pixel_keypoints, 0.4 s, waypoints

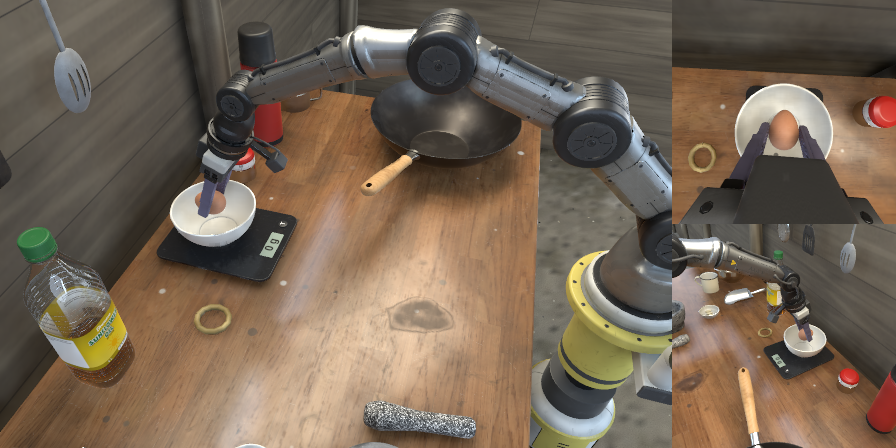R -216 -41 913, -35 58 73, 33 -66 68, 43. Camera 707, 0 -72 -70

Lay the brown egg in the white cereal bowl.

R390401508369484510384454506
